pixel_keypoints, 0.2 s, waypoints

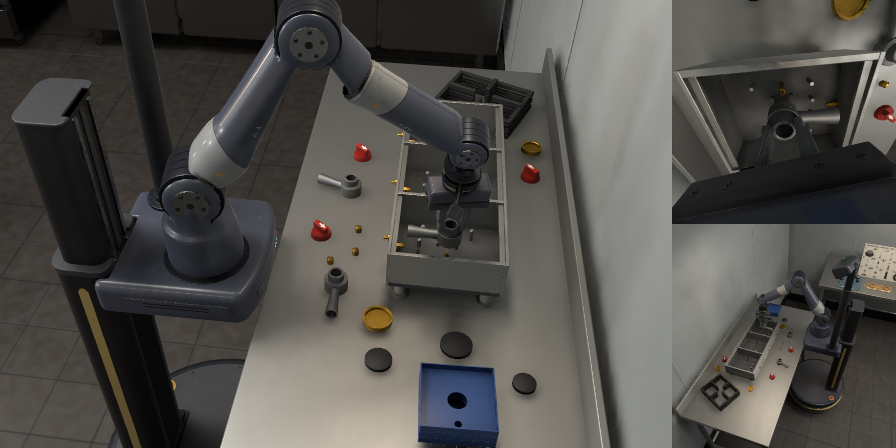R 223 0 1415, 0 61 79, -100 5 -4, 30. Base. Camera 1095, 0 -74 -67

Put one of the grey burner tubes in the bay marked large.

R619447520614506518605507518 B500499500
